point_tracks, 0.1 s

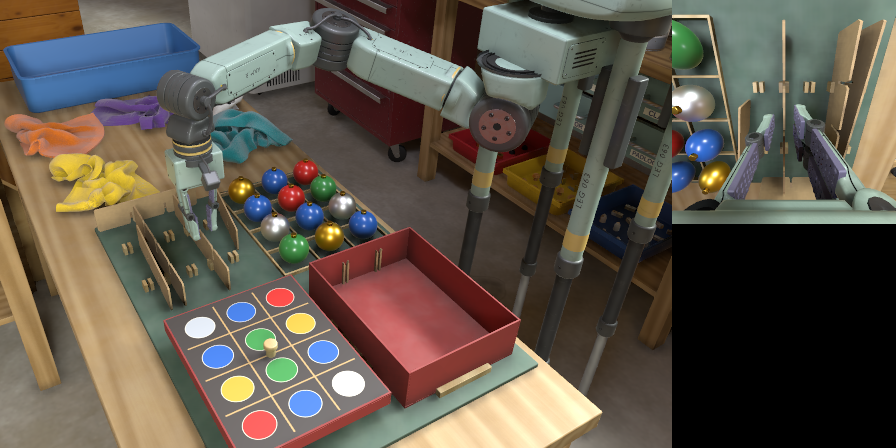R -241 -2 1148, -2 82 58, -86 28 -43, 24. Base. Camera 751, 2 -82 -58
0: (193.9, 163.7, 1.079)
1: (212.5, 218.5, 1.157)
2: (189.1, 225.4, 1.138)
base: (0.000, 0.000, 0.000)

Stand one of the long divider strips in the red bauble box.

0: (195.0, 174.3, 1.093)
1: (206.7, 229.3, 1.167)
2: (196.1, 232.6, 1.158)
